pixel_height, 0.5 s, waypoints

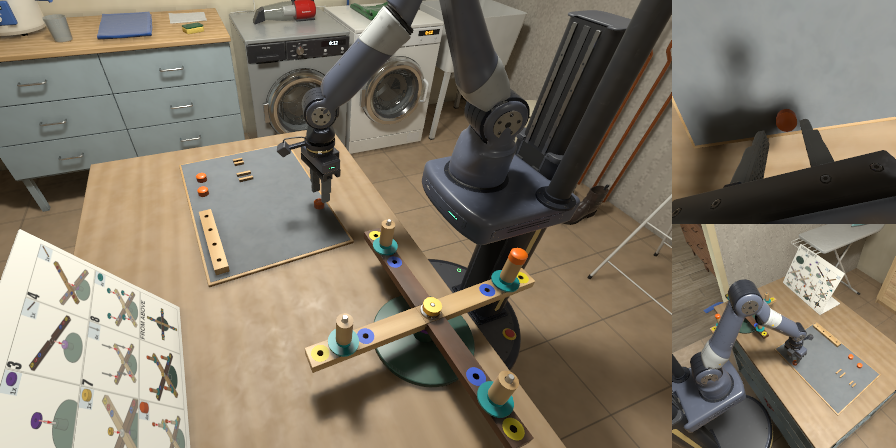R -28 580 754, 0 100 -1, -52 1 85, 40. Base. Camera 636, 1 67 74, 100 -2 0

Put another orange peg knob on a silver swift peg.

R318192051500500501500 B500500500
